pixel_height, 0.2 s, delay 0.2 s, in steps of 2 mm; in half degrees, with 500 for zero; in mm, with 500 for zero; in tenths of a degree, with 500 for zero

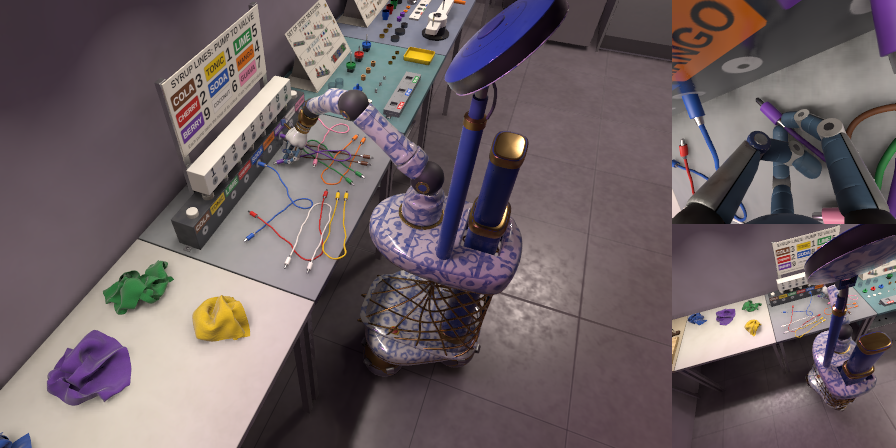R -221 1297 1532, -47 87 -14, 83 49 25, 15, tips 0 28 100, 9 0 144, -10 0 144. Base. Camera 2169, -1 74 67, 100 1 0

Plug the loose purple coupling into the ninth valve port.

R284154446500500500497t500500499i484498491m517499491 B500500500
